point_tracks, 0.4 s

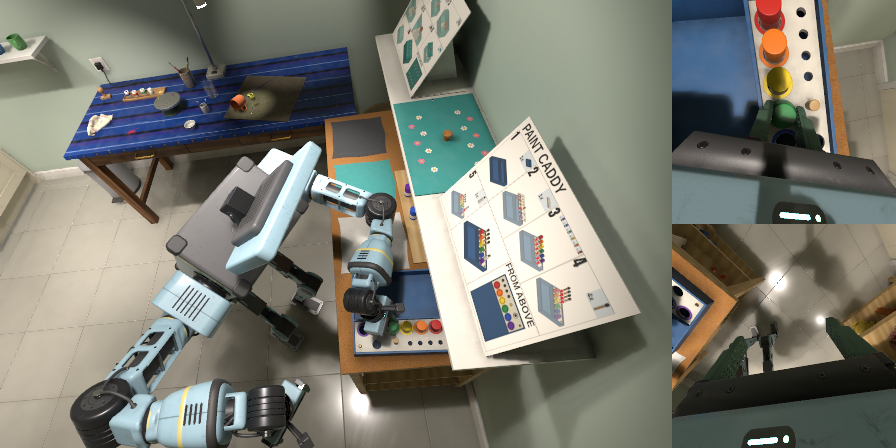R -105 455 792, 12 53 84, -49 77 -41, 110. L 180 323 1037, 55 54 64, -31 84 -44, 29. Base. Camera 1127, -12 -53 -84
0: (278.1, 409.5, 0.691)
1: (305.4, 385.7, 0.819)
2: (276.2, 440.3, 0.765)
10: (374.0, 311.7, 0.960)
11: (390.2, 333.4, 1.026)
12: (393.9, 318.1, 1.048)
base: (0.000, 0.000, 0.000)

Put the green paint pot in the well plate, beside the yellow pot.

10: (373.9, 312.5, 0.967)
11: (390.3, 332.8, 1.035)
12: (393.4, 320.0, 1.053)
